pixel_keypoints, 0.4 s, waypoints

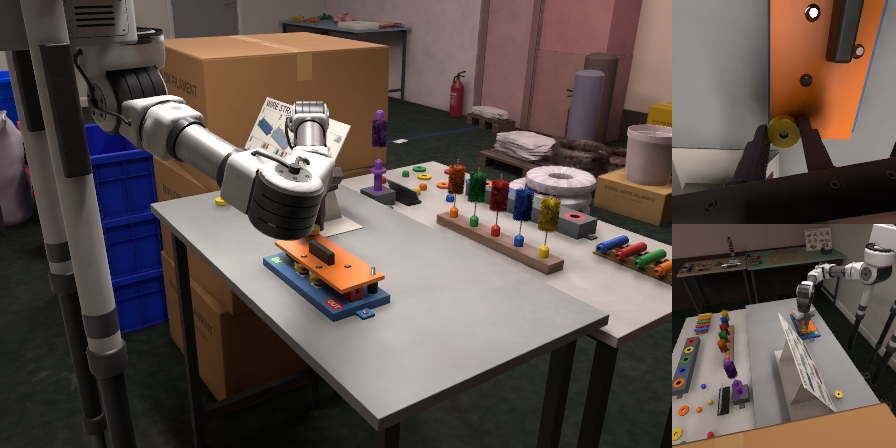R -50 7 1253, 0 92 38, -66 28 -69, 32. Base. Camera 550, 0 -93 -38

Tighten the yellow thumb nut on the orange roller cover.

R475419499490500492461506506 B500500500
